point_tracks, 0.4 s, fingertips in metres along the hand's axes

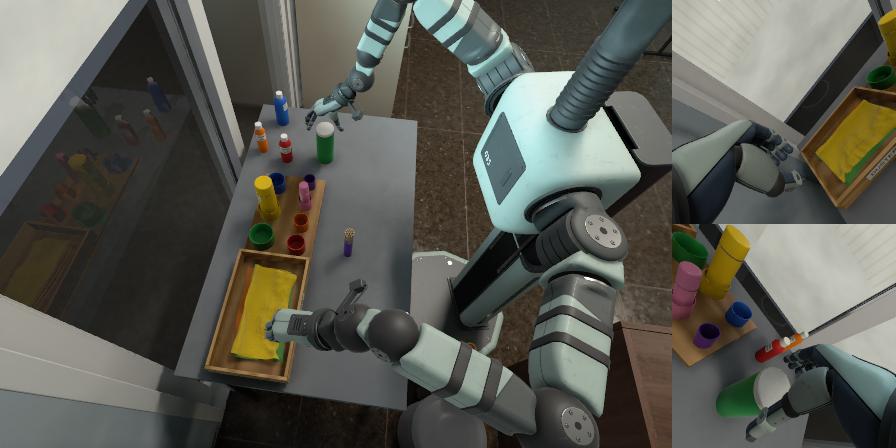R -33 -292 1132, -1 50 87, -100 -7 3, 81, tips 13 -10 103, 18 89 104, 4 89 105, -10 89 102. L -85 199 708, -15 46 88, 97 24 4, 24, tips 12 -21 104, 17 -58 105, 3 -58 105, -10 -58 102. Base. Camera 971, 1 -50 -87
0: (323.5, 95.1, 1.028)
1: (340.7, 127.7, 1.131)
2: (307.6, 125.4, 1.134)
3 thumb: (0.013, -0.010, 0.103)
4 index: (0.018, 0.089, 0.104)
5 middle: (0.004, 0.089, 0.105)
6 ring: (-0.010, 0.089, 0.102)
10: (293.2, 312.7, 0.603)
11: (301.4, 331.1, 0.709)
12: (278.5, 325.8, 0.707)
13 thumb: (0.012, -0.021, 0.104)
14 index: (0.017, -0.058, 0.105)
15 middle: (0.003, -0.058, 0.105)
16 ring: (-0.010, -0.058, 0.102)
base: (0.000, 0.000, 0.000)

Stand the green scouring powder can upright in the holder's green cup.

0: (323.9, 102.4, 1.050)
1: (340.7, 133.7, 1.153)
2: (308.2, 131.5, 1.156)
3 thumb: (0.013, -0.006, 0.104)
4 index: (0.018, 0.083, 0.105)
5 middle: (0.004, 0.086, 0.105)
6 ring: (-0.010, 0.086, 0.102)
10: (293.2, 312.6, 0.603)
11: (301.5, 331.1, 0.709)
12: (278.4, 325.7, 0.707)
13 thumb: (0.013, -0.020, 0.105)
15 middle: (0.003, -0.059, 0.106)
16 ring: (-0.010, -0.057, 0.102)
